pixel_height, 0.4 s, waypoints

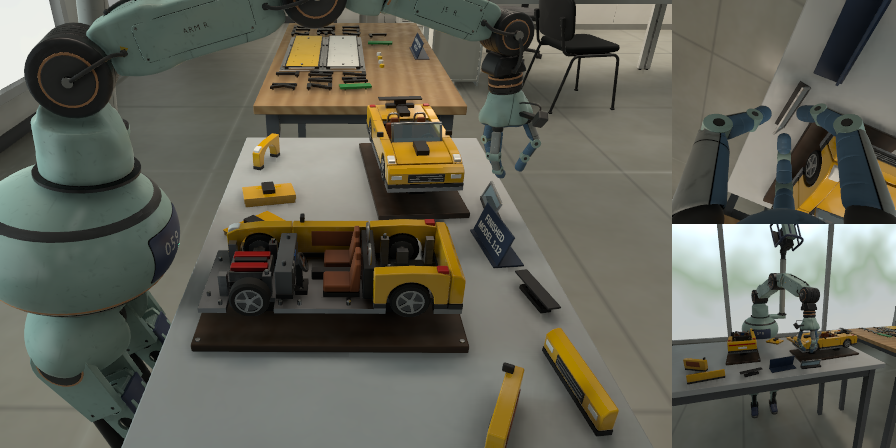R 327 441 1007, 14 99 -1, -99 14 8, 34, tips 0 -25 147, 22 12 146, -22 13 146. Base. Camera 550, 0 49 87, 100 0 0

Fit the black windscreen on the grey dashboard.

R507174083501499499501i501500500m500500500 B500500500
